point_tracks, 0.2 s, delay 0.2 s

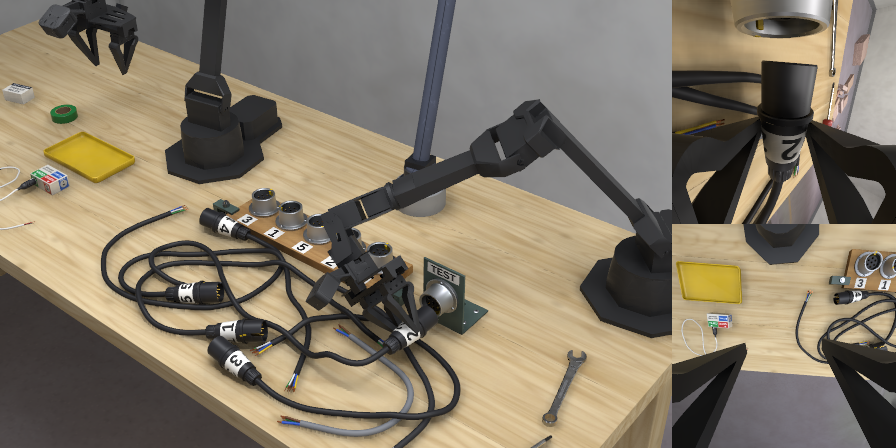R -408 -286 1750, 4 80 60, 83 31 -47, 66. L 110 164 1517, 55 83 -9, 41 -36 -84, 35. Camera 1069, -5 -82 -57
0: (94.8, 0.9, 1.678)
1: (90.3, 58.0, 1.770)
2: (125.0, 69.1, 1.730)
10: (363.4, 264.4, 1.528)
11: (414.5, 324.0, 1.494)
12: (397.9, 333.4, 1.541)

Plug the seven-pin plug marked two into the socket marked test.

0: (94.8, 0.9, 1.678)
1: (90.4, 58.0, 1.771)
2: (125.0, 69.0, 1.730)
10: (358.0, 267.8, 1.548)
11: (411.6, 320.3, 1.500)
12: (399.8, 333.5, 1.542)
